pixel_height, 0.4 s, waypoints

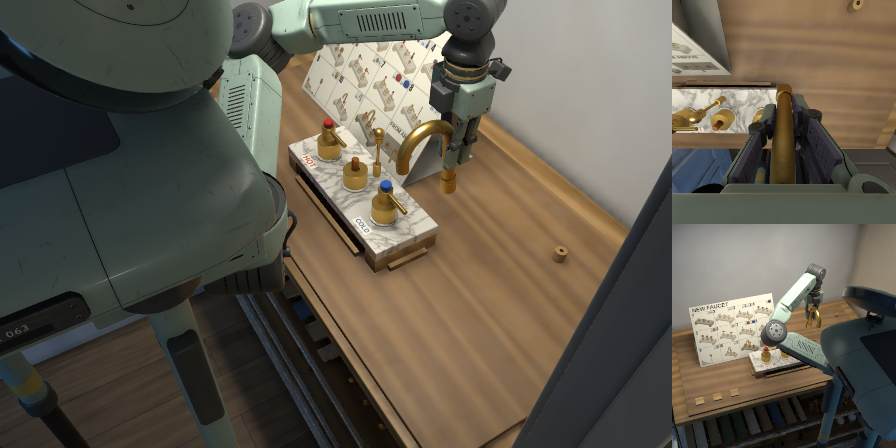R 185 610 727, 1 100 1, 50 0 -87, 20. Base. Camera 838, 0 73 68, 100 0 0

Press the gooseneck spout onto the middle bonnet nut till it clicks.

R364109248499500501480 B500500500
